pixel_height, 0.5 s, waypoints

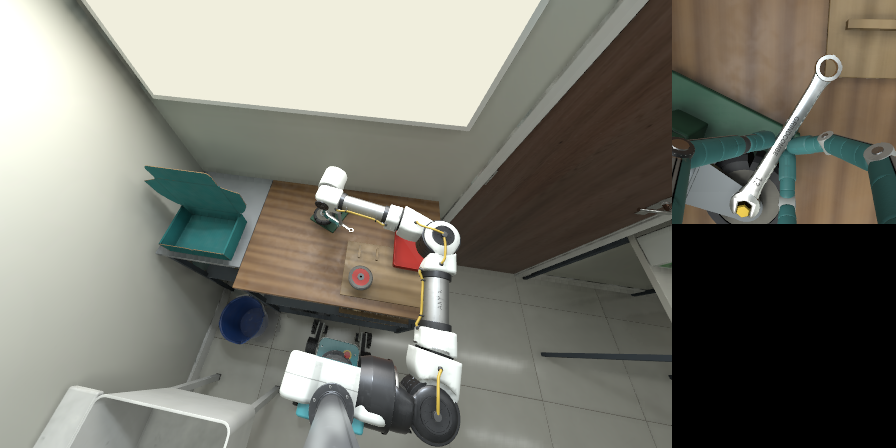R 0 873 499, 4 100 4, -61 6 -79, 9, tips 0 -15 199, 6 7 197, -5 7 197. Camera 968, 0 87 49, 100 0 0

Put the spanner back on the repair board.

R340221113500509500491t500510497i495492497m505494498
